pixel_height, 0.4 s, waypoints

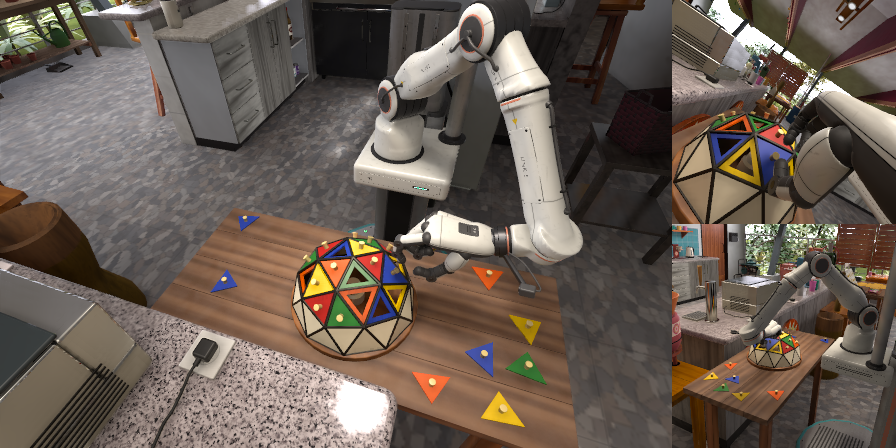R 137 621 485, -59 80 10, -76 -60 25, 14, tips 24 42 155, 24 91 157, 9 62 104, -14 57 94, -30 55 84. Base. Camera 789, -3 70 71, 100 4 0

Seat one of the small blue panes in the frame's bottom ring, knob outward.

R436282161485520483499t500500500i499500500m499499501r500500500l500500499 B500500500
